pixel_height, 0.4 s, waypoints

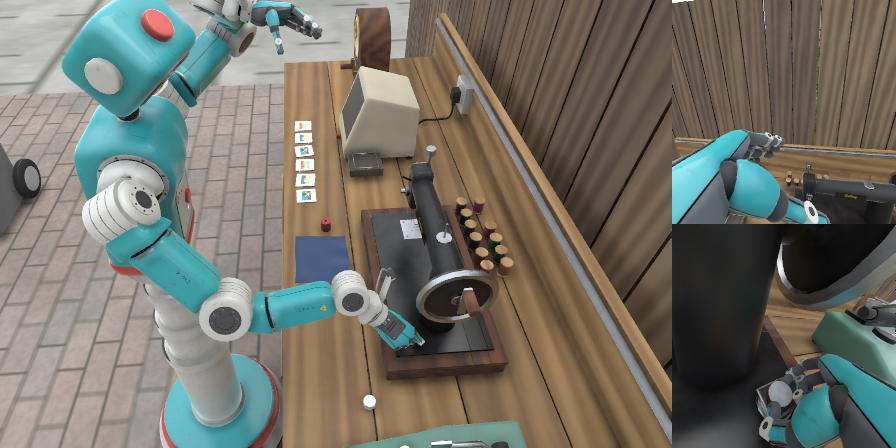R 131 761 477, 37 87 34, 67 0 -74, 8, tips 10 18 72, 11 44 73, 4 28 44, -6 26 40, -14 25 35. L -64 340 776, 56 58 -59, -80 17 -58, 63, tips 10 8 81, 14 -69 82, 3 -70 83, -8 -70 80, -19 -69 68. Camera 820, -1 71 71, 100 1 0

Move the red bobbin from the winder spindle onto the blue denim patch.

R409331064500500500492t503519490i504480487m500500499r500500498l500500499 L298039480
